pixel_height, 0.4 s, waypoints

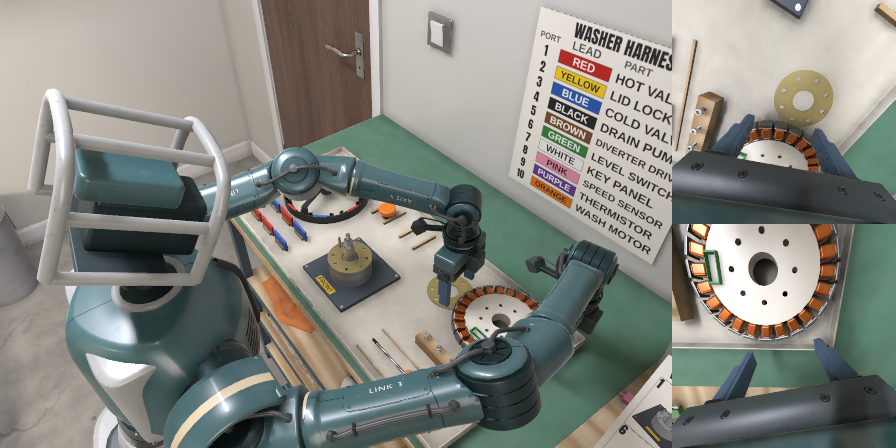R 339 809 547, -3 100 3, 68 -1 73, 80. L 186 812 688, 2 100 -3, 67 0 74, 80. Base. Camera 878, -5 67 74, 100 7 0

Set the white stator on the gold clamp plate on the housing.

R550349039500501500500 L455294040 B500500500
